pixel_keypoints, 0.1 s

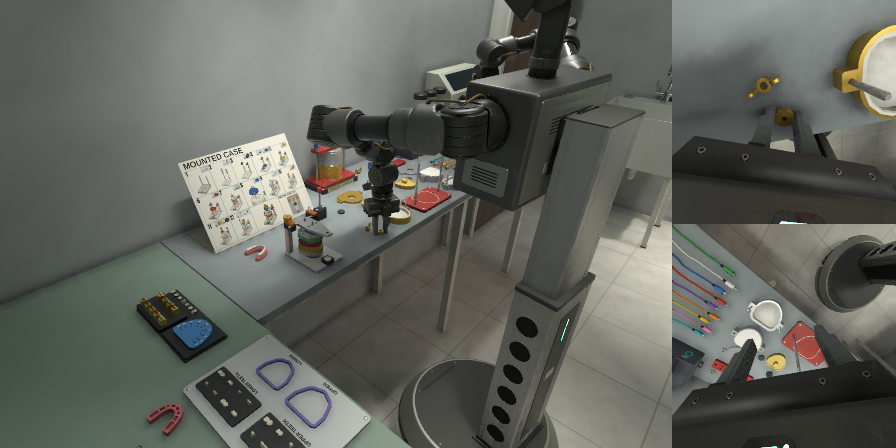R 529 -349 1623, 0 87 50, 12 49 -86, 81. L 151 23 1452, 1 87 50, 95 -17 28, 25. Base. Camera 755, 0 -87 -50

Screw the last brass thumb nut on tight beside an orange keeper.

R642314500 L545461500546508497540509502 B500500500
